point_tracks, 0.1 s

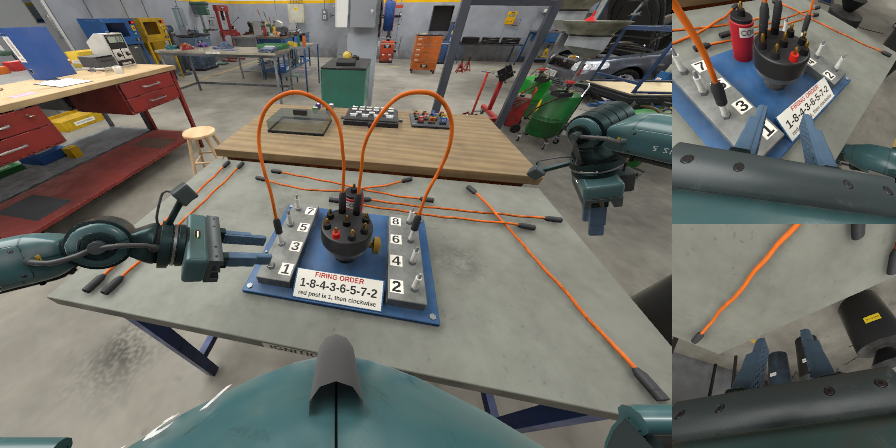R 543 -3 474, 43 80 42, 48 -60 65, 40. L -140 47 420, 79 12 60, 42 61 -67, 40. Base. Head 0 43. Camera 465, 0 -73 -68
0: (594.6, 170.7, 0.424)
1: (595.6, 230.2, 0.455)
2: (588.1, 213.4, 0.493)
10: (183.8, 244.3, 0.348)
11: (263.6, 259.8, 0.400)
12: (257.4, 237.8, 0.440)
base: (0.000, 0.000, 0.000)
head: (0.001, 0.750)

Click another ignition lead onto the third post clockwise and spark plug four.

0: (595.3, 170.6, 0.422)
1: (596.1, 230.3, 0.453)
2: (588.6, 213.3, 0.492)
10: (183.1, 244.7, 0.347)
11: (263.1, 260.1, 0.399)
12: (256.9, 238.0, 0.439)
base: (0.005, -0.007, 0.019)
head: (-0.001, 0.750)
